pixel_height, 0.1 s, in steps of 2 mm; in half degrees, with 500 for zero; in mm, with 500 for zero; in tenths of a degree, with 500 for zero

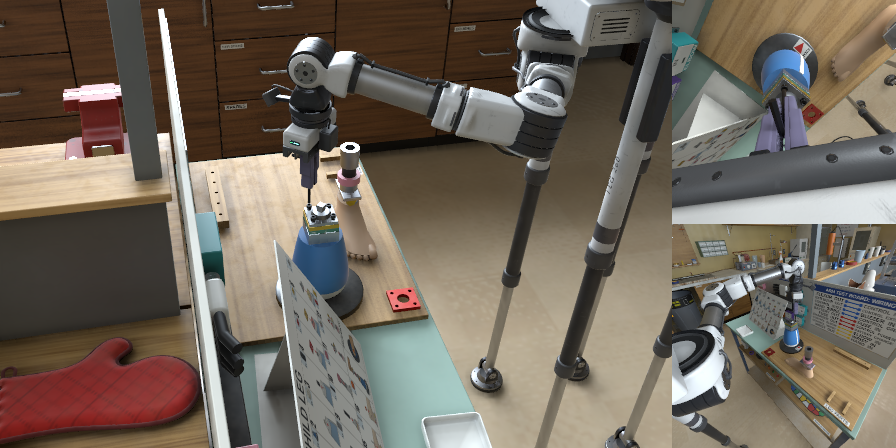R -25 794 1135, -1 100 1, 42 0 91, 4. Base. Camera 1865, 2 62 79, 100 -3 0

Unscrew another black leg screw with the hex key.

R308178535499563500496 B500500500
